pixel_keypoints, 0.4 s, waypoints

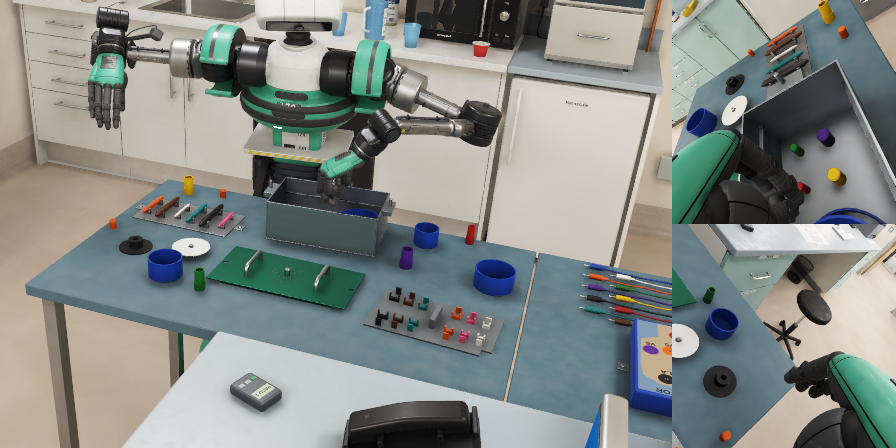R -504 -252 1849, -5 89 45, 7 45 -89, 96, tips 15 -12 123, 21 106 124, 4 106 125, -13 107 122, -28 104 102. L -5 -57 1898, -6 90 44, 100 5 4, 0, tips 16 -45 123, 24 -51 125, 6 -50 124, -10 -42 56, -22 -42 51. Base. Camera 1750, 6 -89 -45

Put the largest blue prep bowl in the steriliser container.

R278260500t500500500r500500500 L499396502503467502492466502t501490495i498506498m499504498r500500500l500500500
